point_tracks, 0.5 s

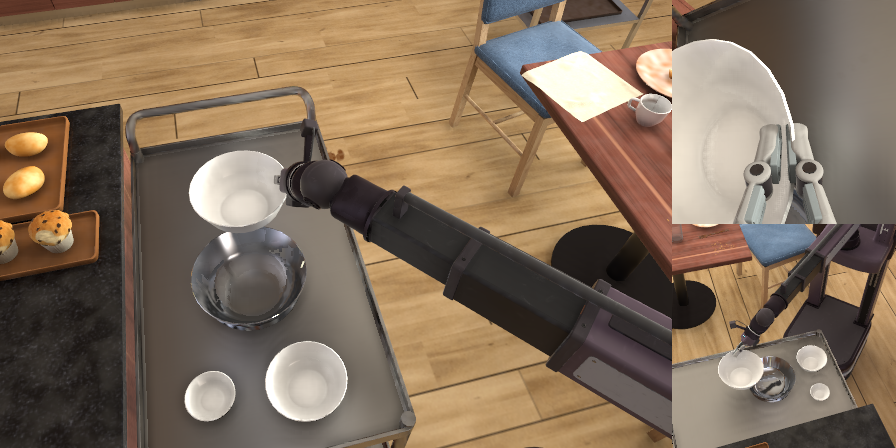R -98 -81 971, -42 -11 90, 91 5 42, 3. Camera 1757, 0 -60 -80
0: (305.4, 181.7, 0.862)
1: (275.7, 178.7, 0.966)
2: (287.5, 179.7, 0.975)

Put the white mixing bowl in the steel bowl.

0: (316.3, 211.9, 0.824)
1: (275.3, 212.0, 0.919)
2: (285.4, 210.9, 0.930)
